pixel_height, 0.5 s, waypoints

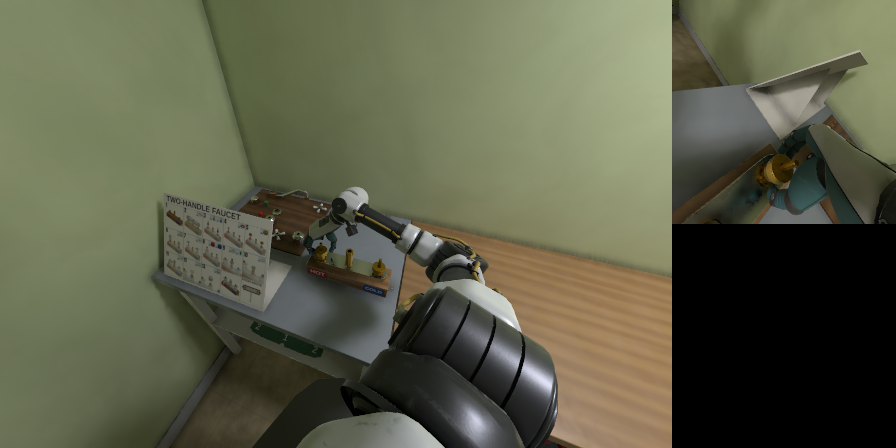R -49 587 513, 1 100 1, -100 1 -8, 48, tips 15 15 124, 23 78 126, 7 78 125, -10 40 66, -21 39 59. Base. Head -48 42. Camera 689, 0 67 74, 100 0 0

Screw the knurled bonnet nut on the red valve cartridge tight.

R320249102500418500485t500507500i500491500m500491500r500500500l500500499 B500500500 E501500
